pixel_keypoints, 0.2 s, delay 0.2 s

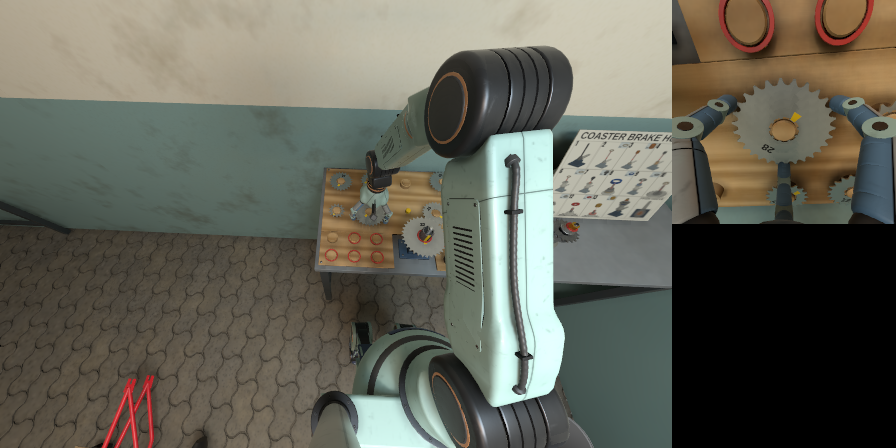R 123 -46 812, 0 46 89, -80 -53 28, 113, tips 0 -65 147, 56 32 147, -55 32 147. Base. Camera 1509, 0 -46 -89

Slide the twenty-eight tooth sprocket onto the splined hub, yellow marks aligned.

R538451499546492502520468496t500506501i492495501m508496500 B500500500
